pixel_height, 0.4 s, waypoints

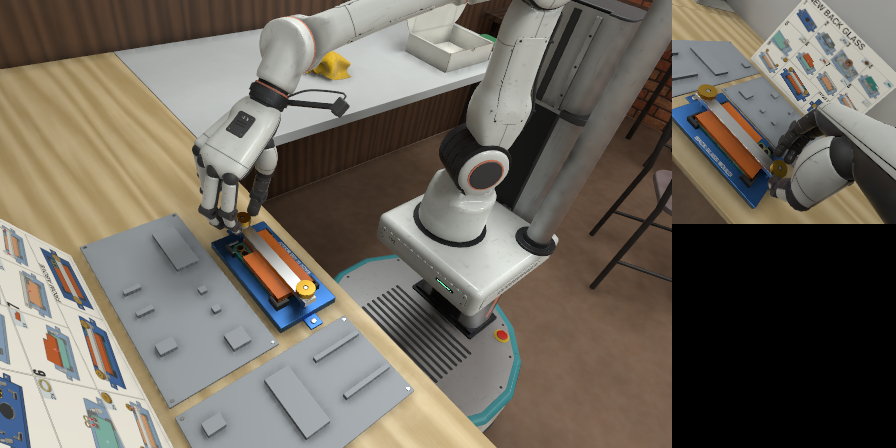R -97 548 608, -1 100 -1, -58 -1 -81, 31, tips 21 40 176, 33 93 178, 9 93 178, -14 57 94, -31 55 85. Base. Camera 616, 8 67 74, 99 -12 0

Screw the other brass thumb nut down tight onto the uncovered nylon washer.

R241214067499436499499t500500500i500500500m500500500r500500500l500500499 B500500500
